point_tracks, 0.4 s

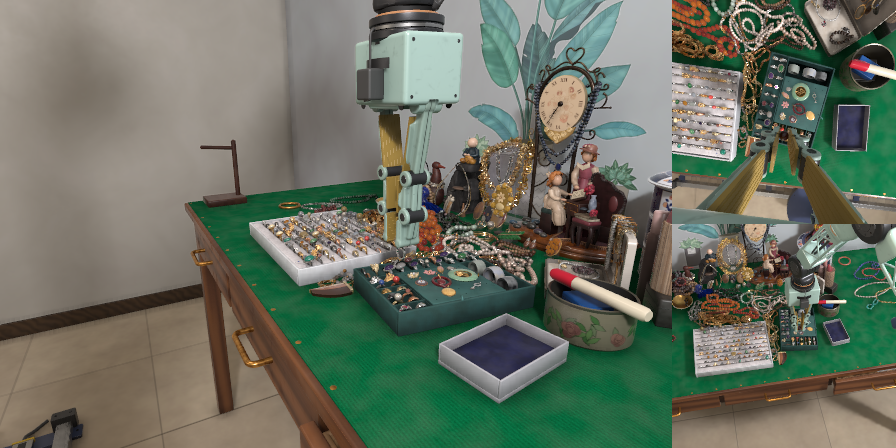R 90 3 572, 2 95 30, 43 26 -86, 17. Camera 286, -2 -96 -28
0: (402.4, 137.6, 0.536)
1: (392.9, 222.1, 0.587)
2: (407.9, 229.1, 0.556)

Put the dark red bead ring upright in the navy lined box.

0: (452.8, 145.2, 0.451)
1: (441.5, 246.0, 0.493)
2: (453.0, 251.1, 0.476)
